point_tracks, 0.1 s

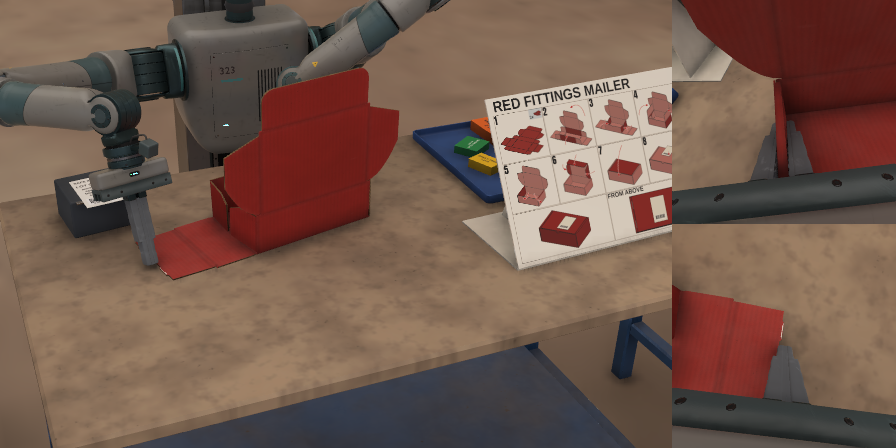R -326 58 1735, 19 96 21, -81 27 -51, 0. L 36 -49 1919, 44 87 -23, -81 28 -51, 10. Base. Camera 917, 1 -87 -49
0: (132.5, 190.0, 1.709)
1: (153.7, 254.6, 1.740)
2: (143.2, 258.0, 1.730)
10: (326.4, 144.9, 1.947)
11: (347.4, 199.8, 1.912)
12: (359.7, 195.7, 1.927)
base: (0.000, 0.000, 0.000)

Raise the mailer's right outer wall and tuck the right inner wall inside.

0: (135.2, 182.8, 1.705)
1: (156.8, 247.5, 1.737)
2: (146.3, 250.9, 1.726)
10: (326.2, 151.2, 1.953)
11: (349.6, 203.9, 1.912)
12: (361.1, 199.9, 1.927)
